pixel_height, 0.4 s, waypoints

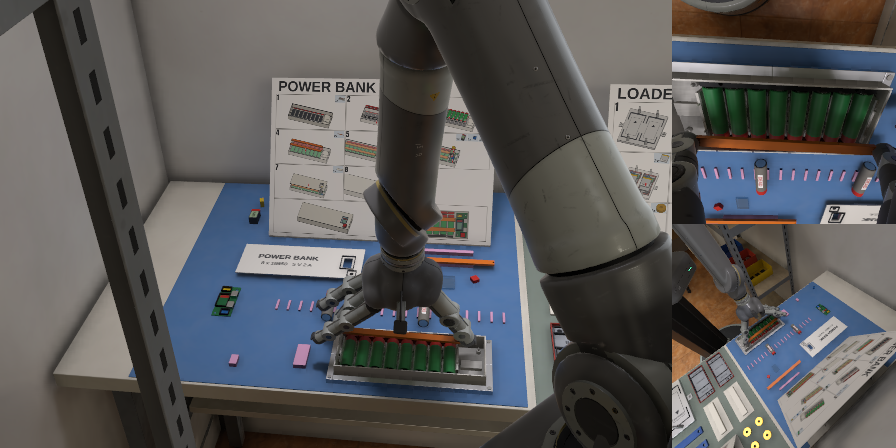R 59 810 871, 1 98 21, -99 -2 15, 152, tips 0 -99 173, 30 123 158, 0 102 172, -30 125 157. Base. Camera 860, -3 57 82, 100 5 0

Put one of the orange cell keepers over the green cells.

R399332048499500500500t500507503i500502499m500491504r500500501 B500500500
